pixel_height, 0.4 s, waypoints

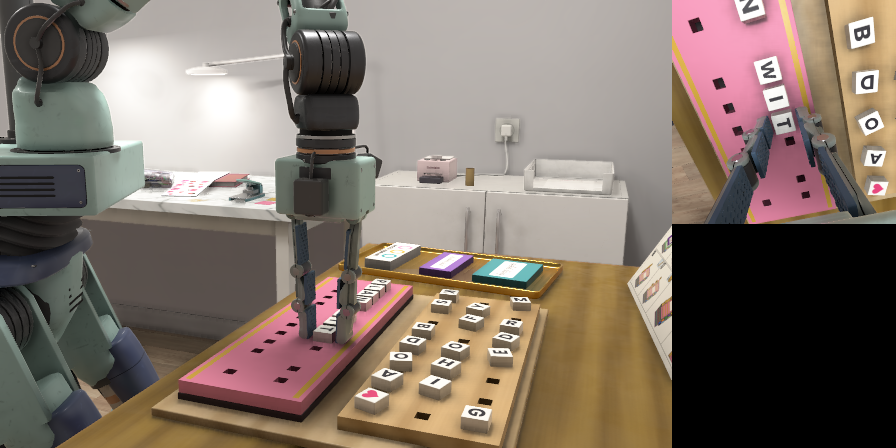R -11 254 718, 0 100 1, 93 0 -36, 31. Base. Camera 307, 0 20 98, 100 0 0

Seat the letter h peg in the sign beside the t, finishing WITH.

R329301074500495500500
